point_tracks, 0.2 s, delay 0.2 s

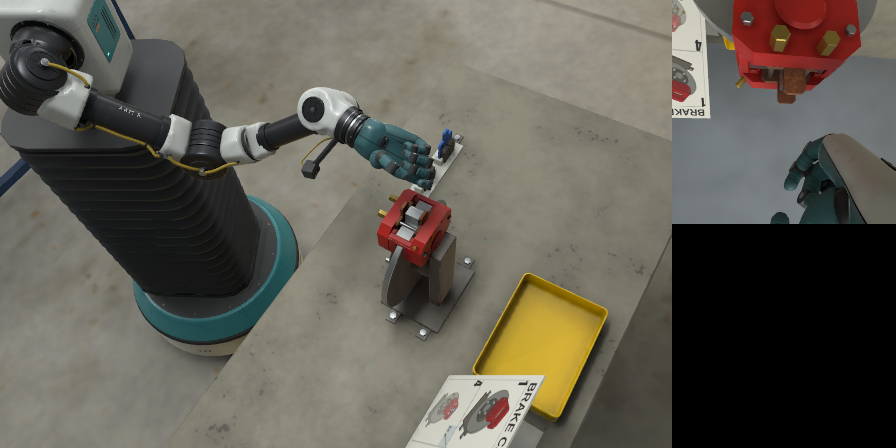R 127 -67 965, 37 44 -82, 80 30 52, 11, tips 17 28 106, 18 66 107, 6 43 74, -10 40 66, -22 39 60. Base. Camera 1950, -13 -51 -85
0: (382.9, 153.1, 1.063)
1: (408.9, 176.5, 0.956)
2: (423.6, 183.2, 0.973)
3: (0.017, 0.028, 0.106)
4: (0.018, 0.066, 0.107)
5: (0.006, 0.043, 0.074)
6: (-0.010, 0.040, 0.066)
7: (-0.022, 0.039, 0.060)
base: (0.000, 0.000, 0.000)

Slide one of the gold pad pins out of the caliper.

0: (384.4, 134.4, 1.067)
1: (410.0, 178.4, 0.984)
2: (423.3, 181.8, 1.004)
3: (0.017, 0.028, 0.107)
4: (0.018, 0.066, 0.108)
5: (0.006, 0.043, 0.075)
7: (-0.021, 0.039, 0.060)
base: (0.000, 0.000, 0.001)
